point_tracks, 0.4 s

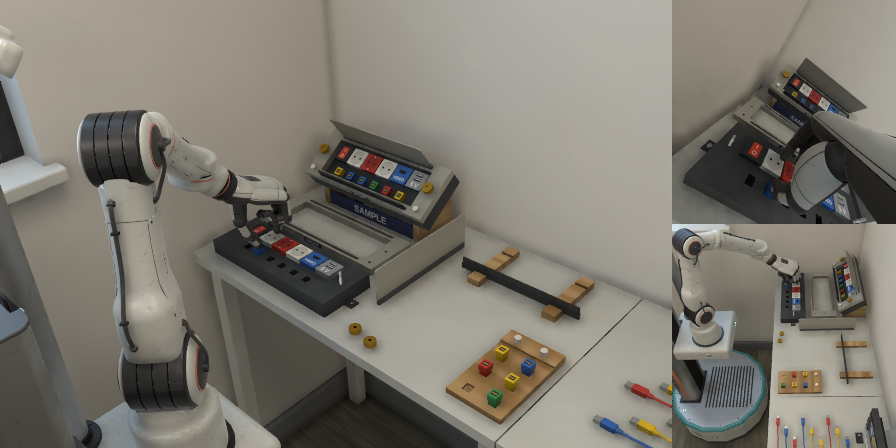R -158 21 1642, 15 79 59, 72 -50 49, 20, tips 19 38 175, 22 98 179, 9 61 105, -14 57 93, -30 56 85. Base. Camera 929, -8 -85 -52
0: (253.3, 188.8, 1.571)
1: (258.2, 236.9, 1.632)
2: (271.7, 227.8, 1.652)
3: (0.019, 0.038, 0.175)
4: (0.022, 0.098, 0.179)
5: (0.009, 0.061, 0.105)
6: (-0.014, 0.057, 0.093)
7: (-0.030, 0.056, 0.085)
base: (0.000, 0.000, 0.000)

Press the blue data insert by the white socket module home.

0: (253.3, 185.7, 1.565)
1: (259.4, 234.1, 1.626)
2: (273.6, 224.4, 1.646)
3: (0.022, 0.036, 0.177)
4: (0.022, 0.097, 0.178)
5: (0.009, 0.062, 0.105)
7: (-0.030, 0.055, 0.085)
